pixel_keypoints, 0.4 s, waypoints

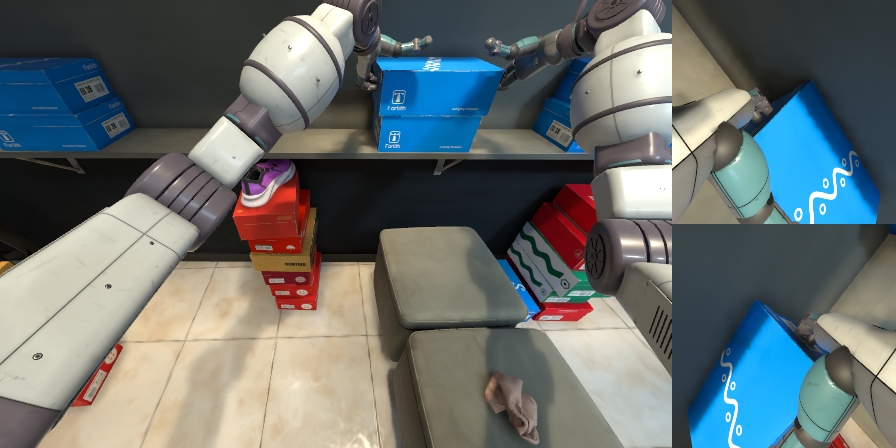R 375 -405 648, -89 -2 45, 45 -4 89, 119, tips 21 -44 130, 32 157 132, 8 157 132. L 171 -413 653, 89 -2 46, 46 4 -89, 119, tips 21 44 130, 30 -155 133, 7 -155 132. Base. Head 0 42. Camera 1103, 0 -75 -67

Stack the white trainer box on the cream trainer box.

R698258533648248506638292515i497497502m497477511 L521253534577245506547288515i499499500m501517510 B500500500 E501500
